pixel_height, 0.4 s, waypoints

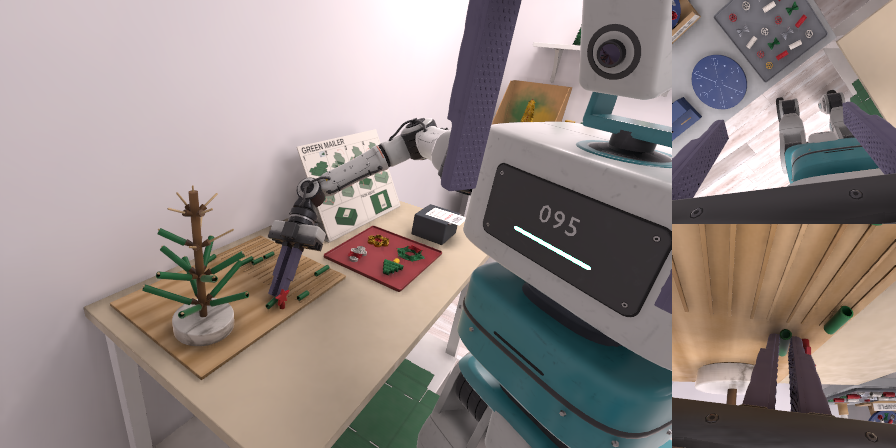R -92 552 763, -23 70 -67, 88 -14 -45, 12. L 120 79 196, 0 100 0, -42 0 91, 128. Base. Camera 581, 3 43 90, 100 -8 0

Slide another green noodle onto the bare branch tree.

R278286037500499501489 L546211502 B500500500
